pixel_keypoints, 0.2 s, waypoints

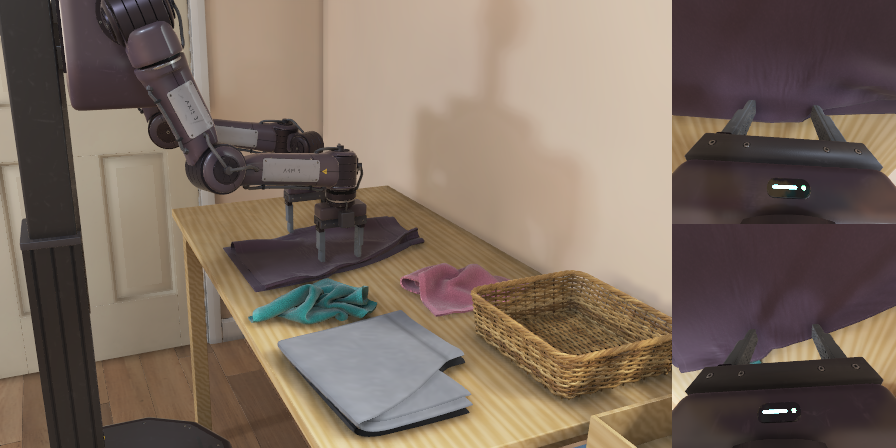R 9 68 1611, -1 94 33, 93 -11 36, 79. L -74 3 1798, -1 95 33, -92 12 -36, 80. Base. Camera 623, 1 -95 -33

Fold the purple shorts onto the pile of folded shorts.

R504474502483553502522543502 L470439502452509502488502502 B500500500
